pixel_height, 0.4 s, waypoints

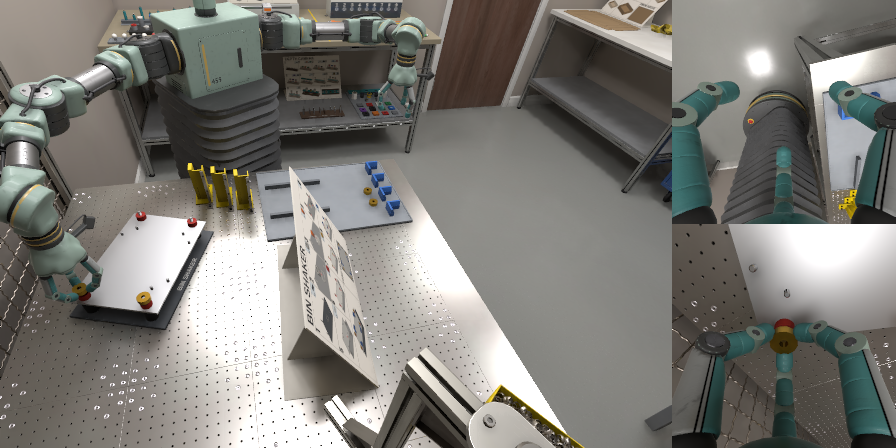R -509 678 481, -1 100 0, 71 1 -71, 22, tips 0 -19 146, 16 9 146, -16 10 146. L 251 589 1225, 1 100 0, 52 0 -86, 94, tips 0 55 146, 47 -27 147, -47 -27 147. Base. Camera 767, 4 69 72, 100 -6 0

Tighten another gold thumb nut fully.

R078287089500576500499t500500500i500500500m500500500 L397106178499501500499i500500500m500500499 B500500500
